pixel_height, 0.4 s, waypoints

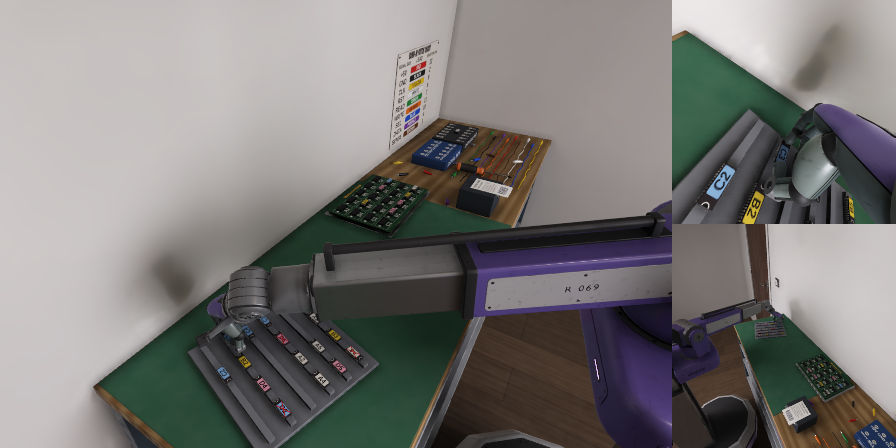R -203 627 524, 4 100 3, -67 0 74, 11, tips 18 25 104, 17 69 106, 6 34 81, -8 30 73, -18 31 65. Base. Camera 654, 1 55 83, 100 -2 0

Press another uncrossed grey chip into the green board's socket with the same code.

R258304044499466501489t500509497i502489495m500499495r500500496l501500497 B500500500
